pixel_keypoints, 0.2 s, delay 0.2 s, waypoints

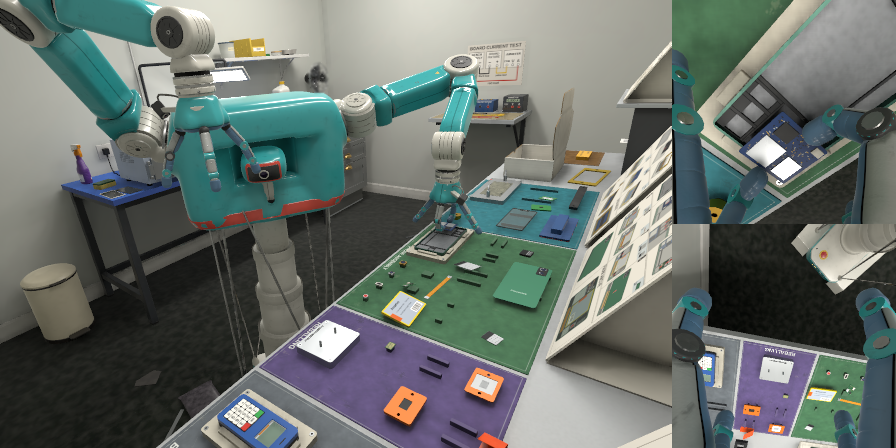R -208 -85 656, 7 92 39, 94 -20 29, 126, tips 0 -73 123, 72 0 123, 0 72 123, -72 0 123. L 290 7 1026, 8 91 40, -59 36 -72, 39, tips 0 26 111, 86 0 117, 0 -26 111, -87 0 116. Base. Camera 447, -7 -92 -39

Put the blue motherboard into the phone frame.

R362313499 L608442501604511509610501498t500497498i501500499m500505497r500500500 B500500500
